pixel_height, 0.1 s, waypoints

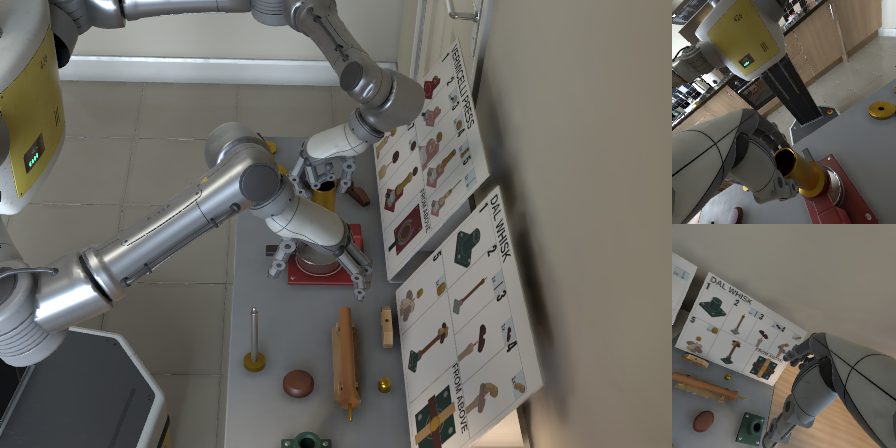R 26 1054 1035, 0 100 0, 99 0 -17, 104, tips 9 -10 133, 25 112 135, 7 113 135, -11 113 131. L 37 1210 1404, 0 100 -1, 100 0 7, 42, tips 14 -20 134, 25 -80 136, 5 -77 136, -11 -46 60. Camera 1397, 3 68 73, 100 -5 0

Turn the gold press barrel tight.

R316273343500500500500 L323180201501498499504t499503499i500495500m500496499r500501502
